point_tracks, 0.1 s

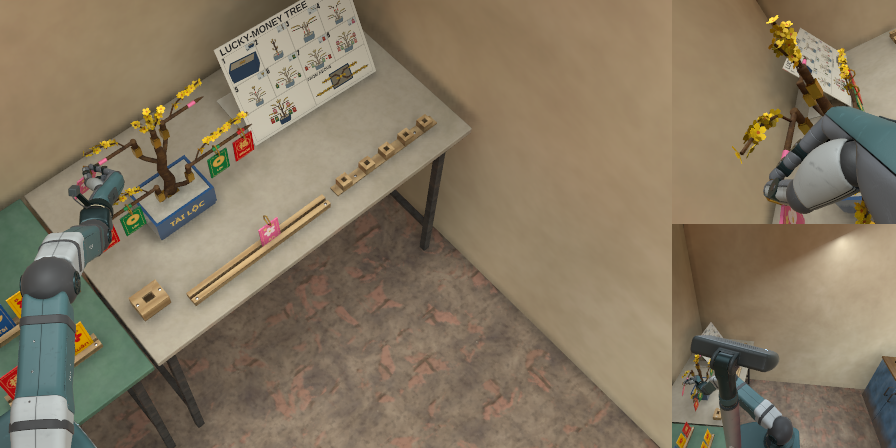R -563 -125 2180, -65 -45 61, 76 -42 50, 0, tips 15 38 124, 16 52 126, 6 44 63. Base. Camera 2172, -1 -48 -88
0: (116.4, 191.1, 2.107)
1: (85.8, 170.1, 2.175)
2: (93.5, 166.7, 2.185)
3: (0.015, 0.038, 0.124)
4: (0.016, 0.052, 0.126)
5: (0.006, 0.044, 0.063)
base: (0.000, 0.000, 0.000)

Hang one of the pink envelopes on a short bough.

0: (125.8, 185.4, 2.118)
1: (96.1, 163.3, 2.186)
2: (103.9, 160.0, 2.196)
3: (0.018, 0.049, 0.121)
4: (0.018, 0.042, 0.122)
5: (0.006, 0.045, 0.063)
